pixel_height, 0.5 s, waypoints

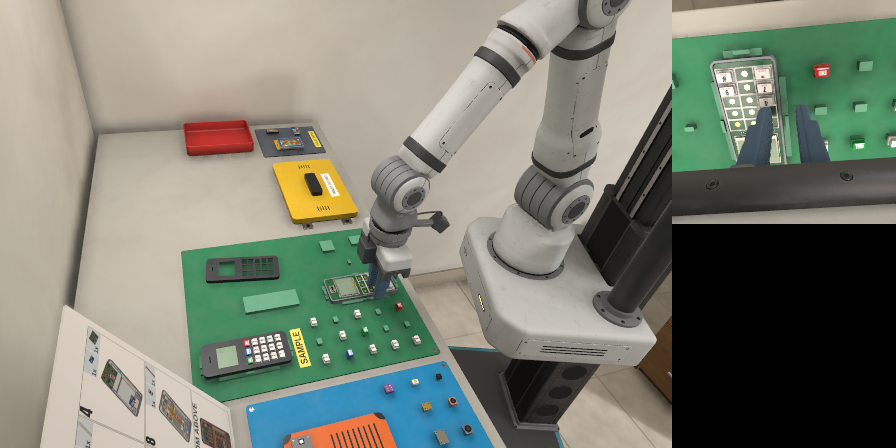R 132 611 594, -1 100 1, 30 1 -95, 20. Camera 645, 6 62 78, 100 -9 0

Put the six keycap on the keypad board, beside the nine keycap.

R371341028500500500500
